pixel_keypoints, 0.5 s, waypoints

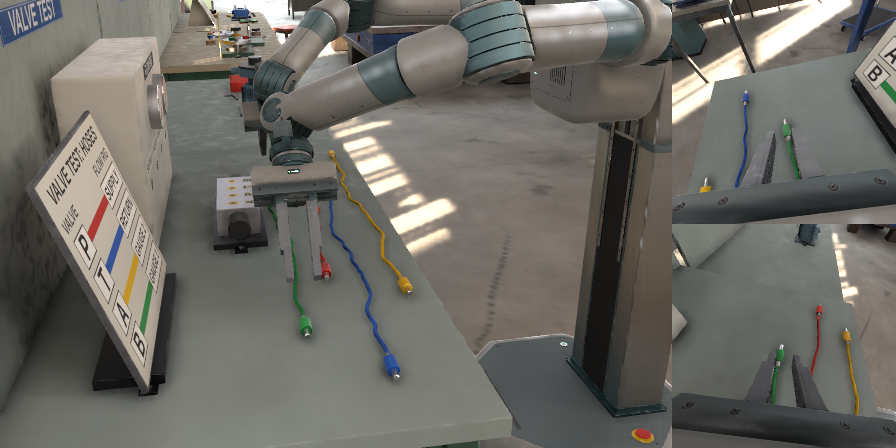R -150 -178 1643, -10 42 90, 98 -13 17, 28. L -48 70 1028, 11 93 -36, -99 9 -8, 28. Base. Camera 526, -2 -93 -38

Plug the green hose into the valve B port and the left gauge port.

R432379531422417531442415530 L459526492451643487484638490 B500500500
